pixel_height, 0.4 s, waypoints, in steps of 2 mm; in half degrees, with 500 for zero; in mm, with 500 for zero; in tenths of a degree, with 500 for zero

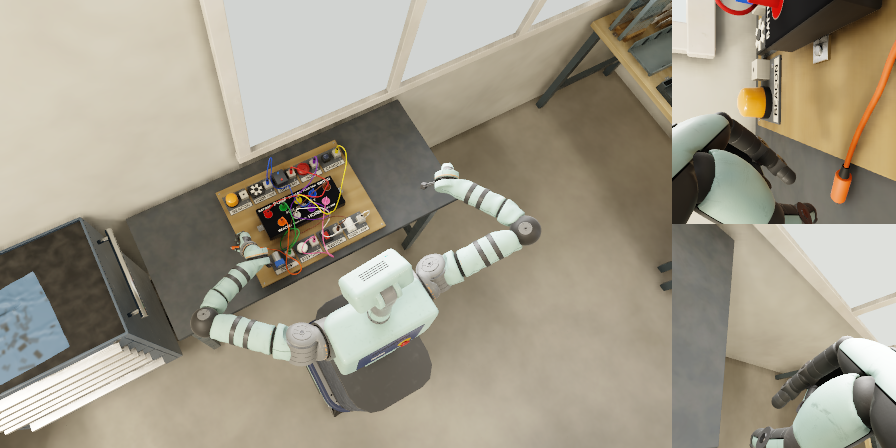R 522 1635 764, 25 97 -5, 21 0 98, 11, tips 13 23 105, 13 56 106, 5 37 62. L -238 1816 553, -56 83 -3, 5 0 -100, 10, tips 13 -23 104, 13 -56 105, 5 -36 62. Base. Camera 2694, 7 94 33, 100 -7 0

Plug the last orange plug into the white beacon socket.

R444178530500500500499t500500500i500499499m500500499 L237246417501503503499t500500500i500500500m500500499
